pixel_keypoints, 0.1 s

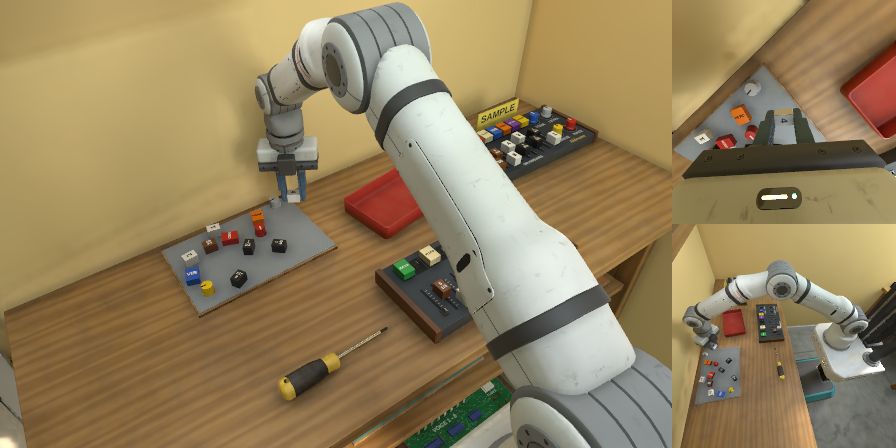R -85 -61 1024, 5 75 66, 100 -4 -4, 25. Base. Camera 1541, -6 -75 -66

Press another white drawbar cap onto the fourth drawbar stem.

R474382461474462461484459467 B500500500
